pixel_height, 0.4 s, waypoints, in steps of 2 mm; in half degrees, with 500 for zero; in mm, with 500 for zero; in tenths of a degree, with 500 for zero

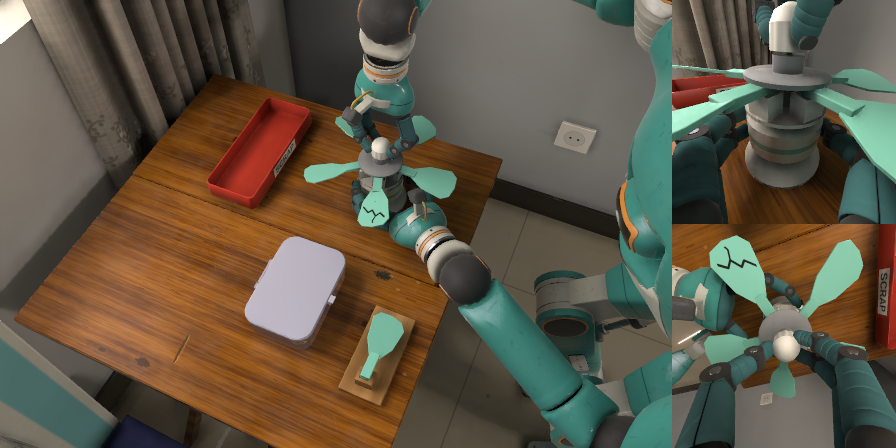R 42 684 617, -1 100 -1, -79 0 62, 19, tips 0 -18 144, 12 18 146, -12 18 146. L 42 772 614, -47 13 87, 88 0 47, 69, tips 0 44 145, 12 -42 146, -12 -42 147. Base. Camera 1451, -4 82 57, 100 4 0

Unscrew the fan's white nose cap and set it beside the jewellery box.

R382143384500395501485t500520491i500485495m500484494 L381182339500500500485t500461489i500532493m500533493 B500500500
